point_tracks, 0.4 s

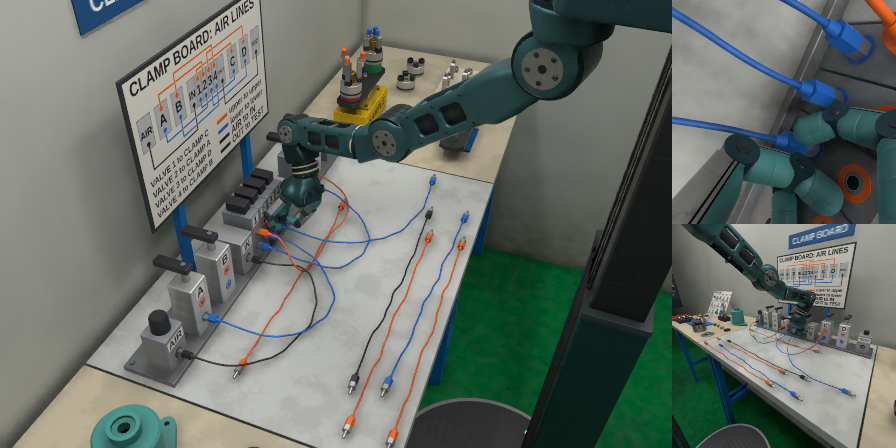R -126 17 1445, -43 78 45, -84 -53 11, 23, tips 0 28 102, 14 8 134, -13 7 135. Base. Camera 973, 0 -77 -64
0: (301.7, 188.3, 1.391)
1: (288.2, 235.1, 1.443)
2: (272.8, 225.2, 1.448)
3: (0.000, 0.028, 0.102)
4: (0.014, 0.008, 0.134)
5: (-0.013, 0.007, 0.135)
base: (0.000, 0.000, 0.000)

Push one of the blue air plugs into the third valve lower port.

0: (303.6, 187.8, 1.389)
1: (287.3, 233.0, 1.442)
2: (277.1, 226.5, 1.445)
3: (0.000, 0.029, 0.103)
4: (0.004, 0.003, 0.127)
5: (-0.005, 0.003, 0.130)
base: (0.001, 0.000, 0.000)
